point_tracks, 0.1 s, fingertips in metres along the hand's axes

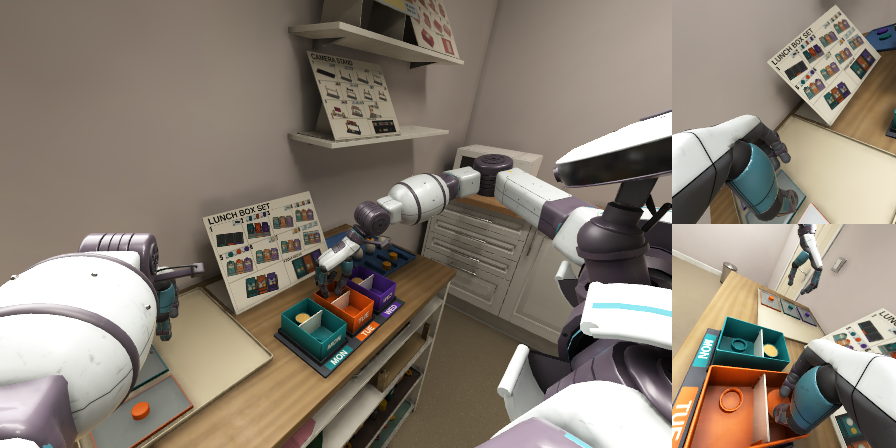R -12 203 907, -7 91 40, -93 8 -35, 3, tips 21 41 153, 24 75 154, 8 54 93. L -359 206 634, -7 91 41, 41 40 -82, 43, tips 22 -26 153, 34 -90 155, 9 -90 154. Base. Camera 628, 7 -91 -41
0: (333.9, 255.4, 0.859)
1: (334.8, 289.4, 0.911)
2: (327.5, 290.6, 0.903)
3 thumb: (0.021, 0.041, 0.153)
4 index: (0.024, 0.075, 0.154)
5 middle: (0.008, 0.054, 0.093)
10: (155.5, 272.6, 0.585)
11: (164.3, 330.9, 0.608)
12: (166.0, 310.8, 0.660)
13 thumb: (0.022, -0.026, 0.153)
14 index: (0.034, -0.090, 0.155)
15 middle: (0.009, -0.090, 0.154)
base: (0.000, 0.000, 0.000)

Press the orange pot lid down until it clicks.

0: (334.0, 254.8, 0.859)
1: (334.6, 288.8, 0.911)
2: (327.7, 289.9, 0.903)
3 thumb: (0.021, 0.042, 0.153)
4 index: (0.023, 0.076, 0.155)
10: (155.2, 272.5, 0.586)
11: (164.0, 330.8, 0.609)
12: (165.7, 310.6, 0.662)
14 index: (0.034, -0.090, 0.154)
